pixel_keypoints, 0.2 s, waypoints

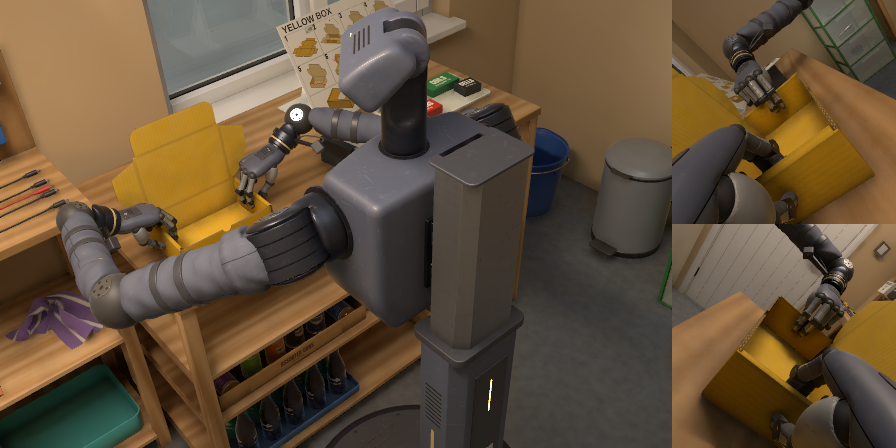R -191 -53 1751, -20 87 45, -74 17 -65, 4, tips 16 41 120, 22 60 124, 6 60 123, -11 44 57, -22 42 51. L -379 42 1642, 31 58 75, -71 67 -22, 7, tips 15 -40 121, 24 -62 125, 6 -62 124, -10 -43 58, -22 -42 52. Base. Camera 1064, -6 -79 -62

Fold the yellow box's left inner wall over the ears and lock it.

R425405506423474504417475507t502517492i499489495m500491496r500499498l501500501 L307493516329547513336538513t503480492i497513495m499511496r500501500l500500500 B500500500
